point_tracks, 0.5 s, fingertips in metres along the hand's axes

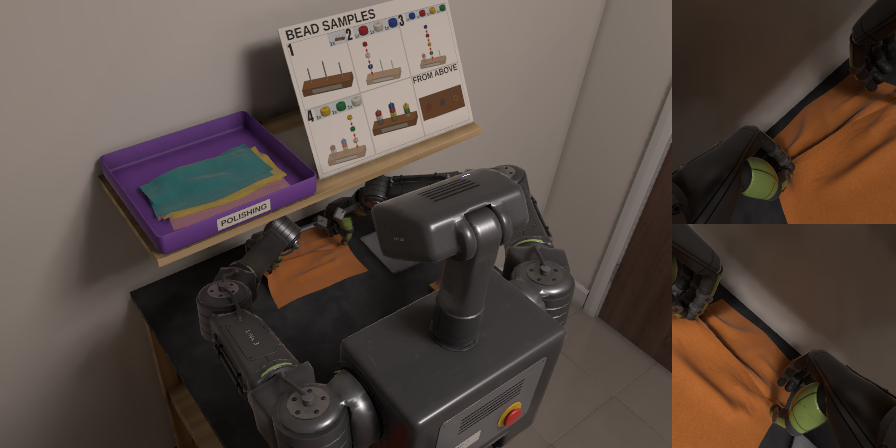R 7 30 1634, -4 76 64, -66 -50 55, 27, tips 15 26 124, 21 68 125, 4 68 125, -13 68 121, -28 70 109. L -153 100 1552, -2 75 66, 48 58 -66, 0, tips 16 -45 122, 22 -52 125, 4 -45 124, -13 -47 122, -28 -49 109. Base. Camera 1119, 2 -76 -65
0: (339.7, 197.7, 1.556)
1: (343.7, 239.7, 1.621)
2: (331.5, 230.3, 1.647)
3 thumb: (0.015, 0.026, 0.124)
4 index: (0.021, 0.068, 0.125)
5 middle: (0.004, 0.068, 0.125)
6 ring: (-0.013, 0.068, 0.121)
7 little: (-0.028, 0.070, 0.109)
10: (269.0, 227.1, 1.473)
11: (273.3, 266.9, 1.545)
12: (269.9, 261.8, 1.559)
13 thumb: (0.016, -0.045, 0.122)
14 index: (0.022, -0.052, 0.125)
15 middle: (0.004, -0.045, 0.124)
16 ring: (-0.013, -0.047, 0.122)
17 little: (-0.028, -0.049, 0.109)
base: (0.000, 0.000, 0.000)

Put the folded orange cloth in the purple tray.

0: (340.7, 200.7, 1.558)
1: (347.1, 244.4, 1.617)
2: (330.2, 231.4, 1.653)
3 thumb: (0.015, 0.018, 0.124)
4 index: (0.021, 0.076, 0.125)
5 middle: (0.004, 0.076, 0.125)
6 ring: (-0.012, 0.077, 0.122)
7 little: (-0.028, 0.079, 0.109)
13 thumb: (0.017, -0.057, 0.117)
14 index: (0.020, -0.041, 0.121)
15 middle: (0.005, -0.041, 0.122)
